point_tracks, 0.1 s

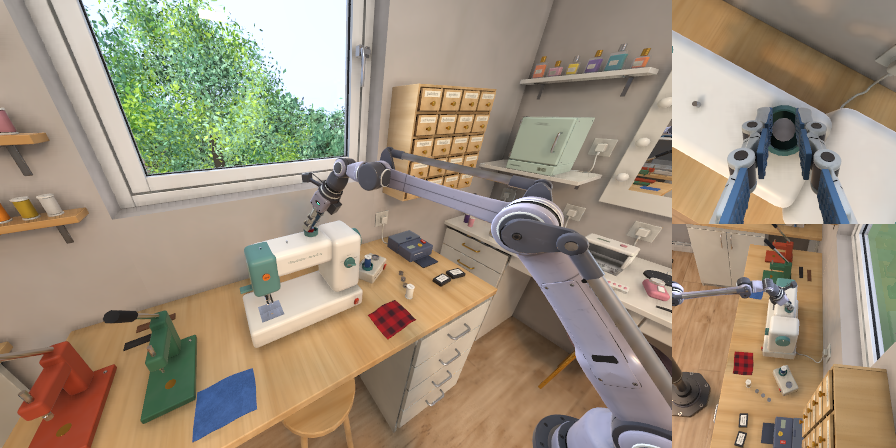R -84 0 736, -46 61 65, 56 -37 74, 20. Camera 657, 0 -89 -45
0: (325.0, 198.0, 0.658)
1: (305.5, 225.2, 0.722)
2: (313.3, 220.6, 0.751)

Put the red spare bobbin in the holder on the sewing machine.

0: (325.0, 198.0, 0.658)
1: (304.5, 225.8, 0.718)
2: (314.3, 220.1, 0.755)
